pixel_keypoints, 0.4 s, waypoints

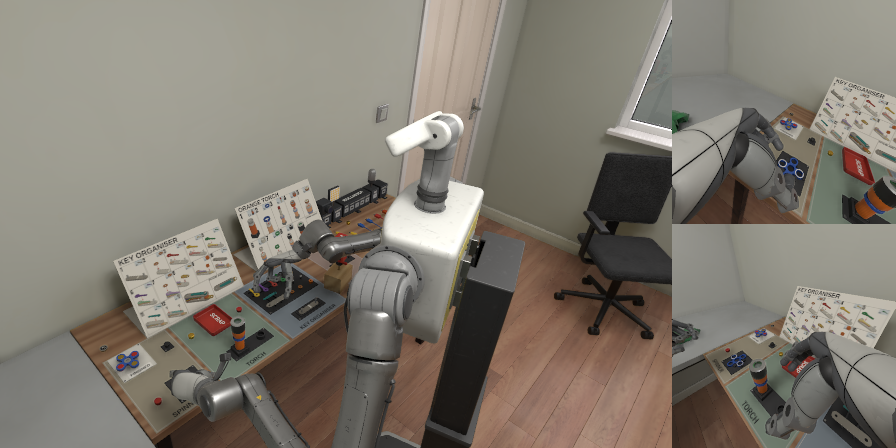R -202 213 1433, -19 98 -3, -96 -18 20, 79, tips 11 3 134, 26 99 135, 7 98 135, -11 43 71. L -368 397 1213, -2 14 99, 100 5 1, 24, tips 15 -23 122, 17 -79 124, 7 -47 80, -11 -43 71. Base. Camera 1152, 5 -84 -53

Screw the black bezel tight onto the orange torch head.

done
